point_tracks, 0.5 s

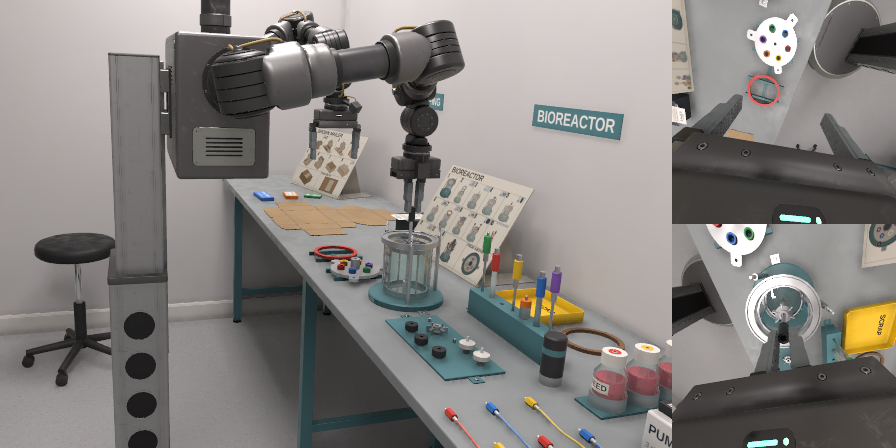R 185 -41 1533, -4 97 24, 94 -4 33, 15. L -6 -188 1722, -4 97 24, -92 5 -39, 110. Base. Camera 552, 5 -97 -24
0: (415.3, 156.7, 1.504)
1: (405.2, 206.3, 1.527)
2: (418.1, 205.8, 1.539)
10: (334.9, 108.9, 1.694)
11: (310.7, 153.9, 1.696)
12: (354.6, 153.4, 1.748)
base: (0.000, 0.000, 0.000)

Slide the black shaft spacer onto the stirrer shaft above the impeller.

0: (413.9, 172.5, 1.513)
1: (405.2, 221.5, 1.538)
2: (415.4, 221.1, 1.547)
10: (335.0, 108.9, 1.694)
11: (310.7, 153.9, 1.697)
12: (354.7, 153.4, 1.748)
